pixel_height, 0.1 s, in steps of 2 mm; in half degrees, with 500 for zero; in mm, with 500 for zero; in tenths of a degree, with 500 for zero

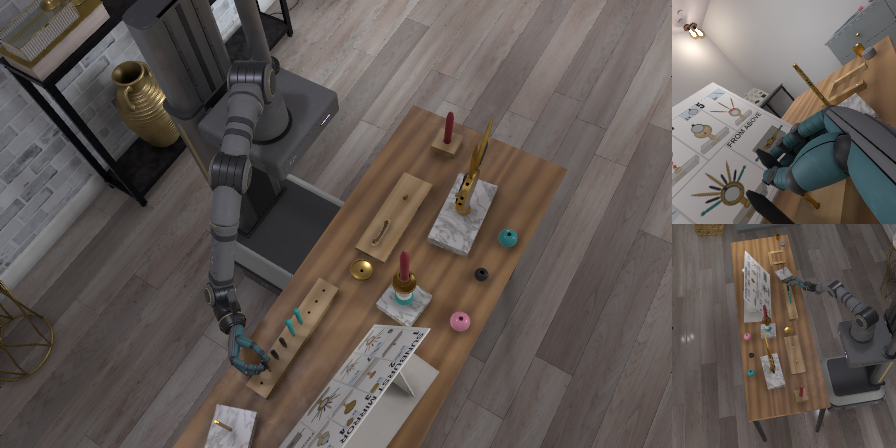R -299 1271 322, 89 1 -45, -45 1 -89, 9, tips 12 28 105, 18 50 105, 3 50 105. Base. Camera 2103, -9 88 47, 99 10 0

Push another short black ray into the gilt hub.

R259360425500500500491t499504499i500498500m500499499 B500500500
